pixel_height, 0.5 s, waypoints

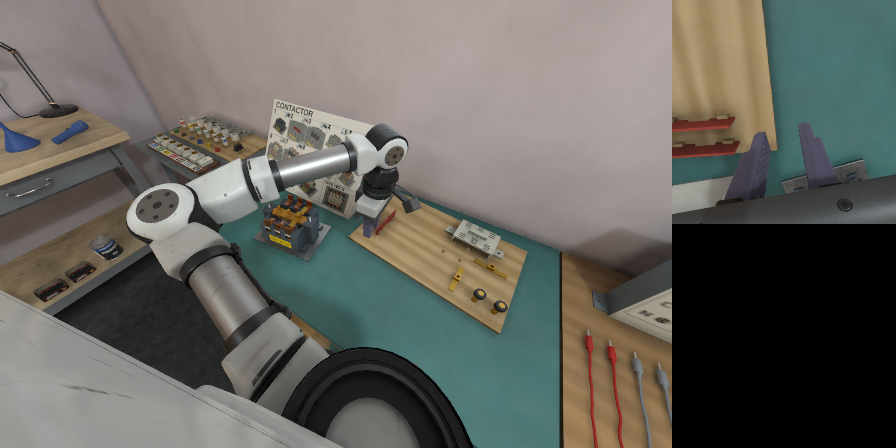R 90 428 385, 0 100 0, -53 0 -85, 28. Base. Head 20 47. Camera 551, 0 73 68, 100 0 0

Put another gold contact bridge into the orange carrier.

R446255093500511500500 B500500500
